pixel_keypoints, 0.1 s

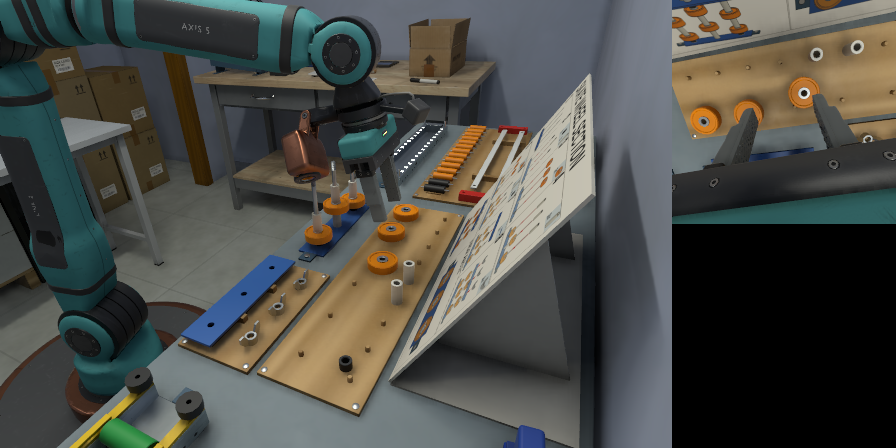R 77 -32 650, 28 88 39, -41 47 -78, 60. Camera 397, -6 -87 -49

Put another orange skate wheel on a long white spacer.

R525399495552490501534531495
